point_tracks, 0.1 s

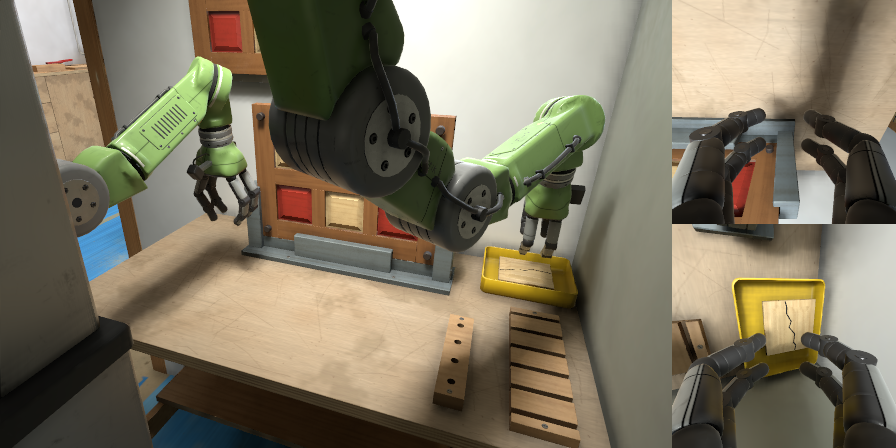R 378 30 812, 12 72 68, 32 -68 66, 36, tips 19 -26 146, 18 26 146, -18 26 146, -18 -26 146. L -214 -23 865, 3 86 51, -94 -15 32, 40, tips 18 28 147, 18 -28 147, -18 -28 147, -18 28 147. Base. Camera 470, 1 -91 -41
0: (547.6, 190.3, 0.730)
1: (533.6, 249.7, 0.793)
2: (533.9, 228.7, 0.831)
3: (0.019, -0.026, 0.146)
4: (0.018, 0.026, 0.146)
5: (-0.018, 0.026, 0.146)
6: (-0.018, -0.026, 0.146)
10: (219.0, 156.0, 0.804)
11: (216.7, 209.5, 0.875)
12: (241.9, 213.7, 0.856)
13: (0.018, 0.028, 0.147)
14: (0.018, -0.028, 0.147)
15: (-0.018, -0.028, 0.147)
16: (-0.018, 0.028, 0.147)
base: (0.000, 0.000, 0.000)

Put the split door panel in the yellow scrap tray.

0: (554.3, 169.9, 0.698)
1: (539.1, 233.6, 0.762)
2: (539.1, 212.5, 0.799)
10: (218.9, 156.0, 0.803)
11: (216.6, 209.4, 0.874)
12: (241.8, 213.7, 0.855)
14: (0.018, -0.028, 0.146)
15: (-0.018, -0.029, 0.147)
